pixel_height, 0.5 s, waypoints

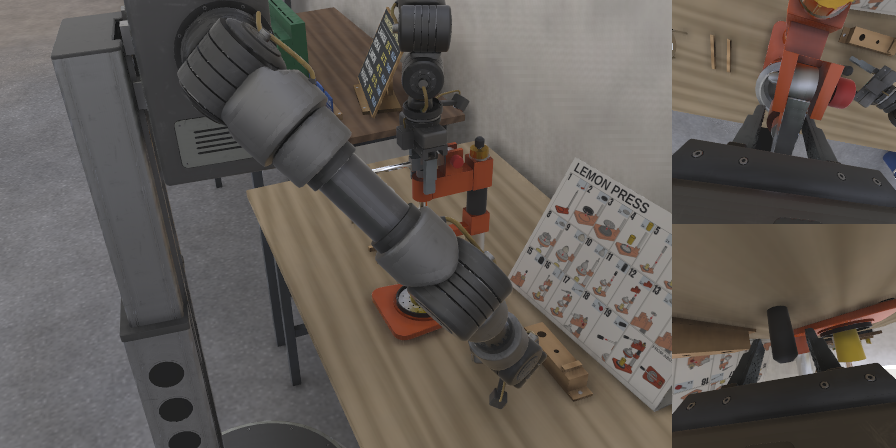R 242 929 1000, 4 57 82, -100 0 4, 56. L 119 662 1153, 0 100 0, 31 0 -95, 50. Base. Camera 973, -4 54 84, 100 6 0

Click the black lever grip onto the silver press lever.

R495339044500500501444 L421179312500499500500 B500500500
